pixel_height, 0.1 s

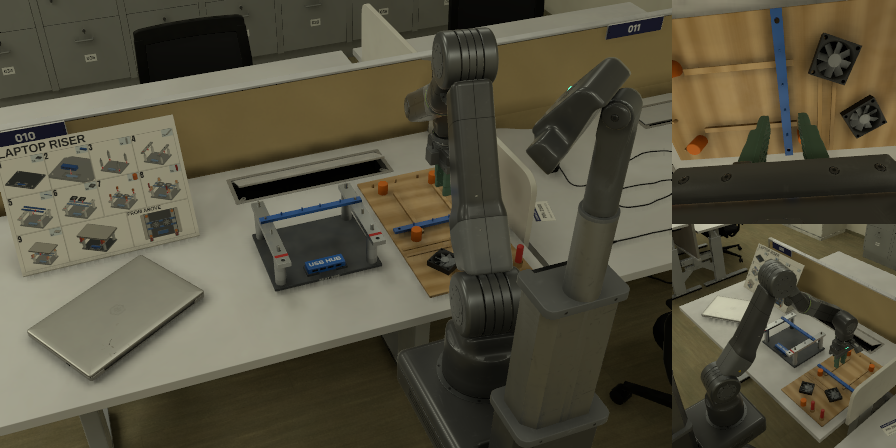R 235 1090 1566, 0 100 0, 33 0 -95, 31. Base. Camera 1213, -1 61 79, 100 2 0

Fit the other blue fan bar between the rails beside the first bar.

R442188117 B500500500
